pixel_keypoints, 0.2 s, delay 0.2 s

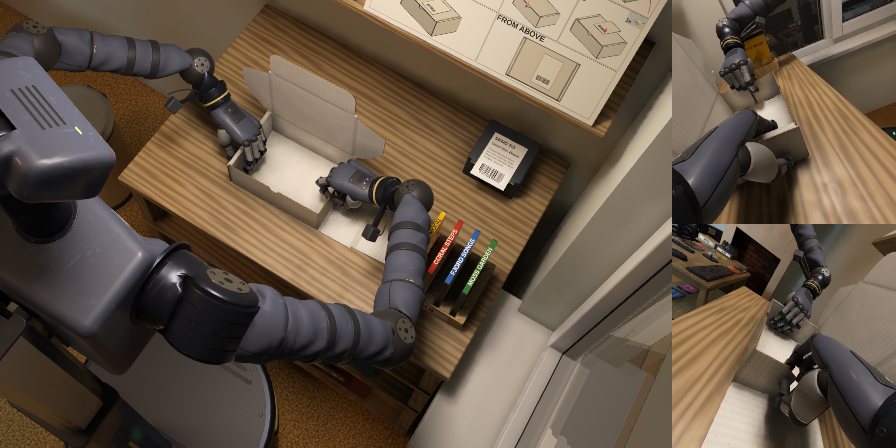R -13 -54 1575, -37 27 89, -74 -67 -10, 0, tips 17 37 105, 20 51 107, 7 45 63, -10 43 55, -22 41 51. L -204 -124 1612, -5 72 69, -87 -38 32, 5, tips 15 -40 124, 20 -64 123, 5 -58 126, -12 -61 120, -27 -68 109. Base. Camera 2228, 3 -41 -91

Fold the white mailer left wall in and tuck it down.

R510426501491459501484450501t502511496i503485488m500500500r500500500l500500500 L396336502395407498402412498t503478490i500494501m500511495r500500500l500502500 B500500500
